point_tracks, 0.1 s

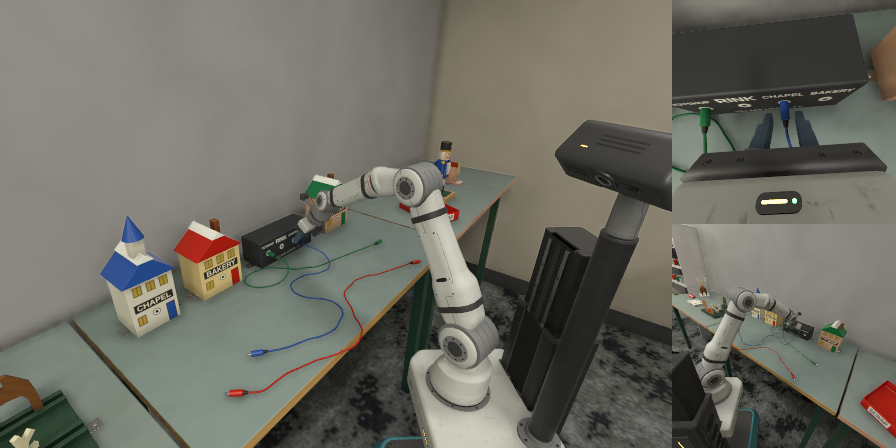R -134 52 1305, -49 56 66, 60 -33 73, 32. Base. Camera 673, 2 -91 -42
0: (313.6, 218.6, 1.226)
1: (294.3, 239.6, 1.286)
2: (303.7, 234.6, 1.324)
base: (0.000, 0.000, 0.000)

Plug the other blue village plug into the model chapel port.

0: (317.2, 218.2, 1.187)
1: (296.7, 240.3, 1.244)
2: (305.8, 235.0, 1.283)
